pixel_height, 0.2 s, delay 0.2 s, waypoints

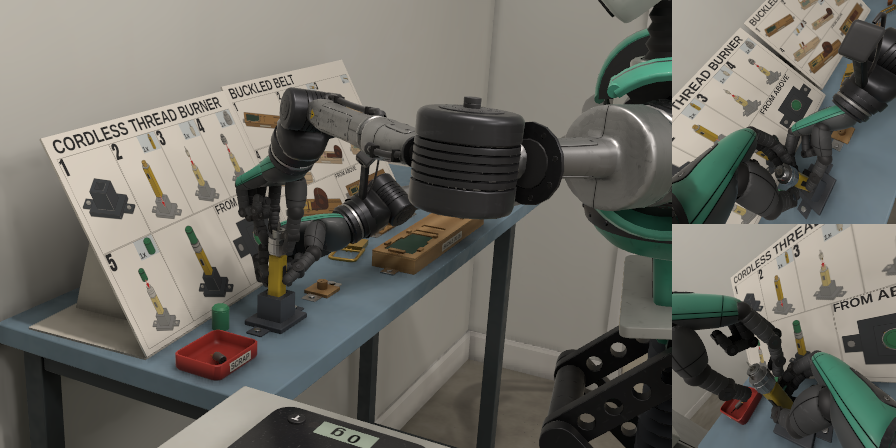R -64 464 1207, -30 44 -85, -94 1 33, 15, tips 15 32 124, 24 62 126, 6 61 125, -10 43 56, -22 42 51. L -63 410 1202, 1 100 0, 54 -1 -84, 31, tips 15 -24 124, 24 -70 125, 6 -70 125, -10 -41 60, -22 -40 54. Camera 530, 1 31 95, 100 -3 0

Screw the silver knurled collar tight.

R278274067500500500486t502527489i497483493m499487494r500500500l501499501 L279238120500404501501t500501500i500500500m500500500r500501504l500501504
